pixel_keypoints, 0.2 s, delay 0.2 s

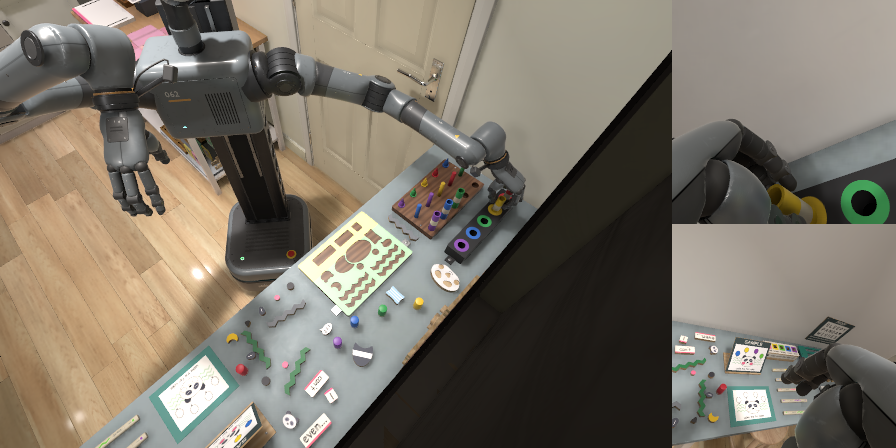R -330 -77 653, 3 53 85, 8 85 -53, 96, tips 17 -13 122, 29 106 123, 6 107 125, -18 107 121. L 494 -69 1059, 3 54 84, -88 -38 28, 21, tips 18 -29 124, 25 -67 124, 6 -66 125, -13 -41 62. Base. Camera 967, -3 -53 -85

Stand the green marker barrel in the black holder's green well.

R288365500t500500500 L678423493655458495671467493t499504500i500498500m500497500r500501504 B500500500
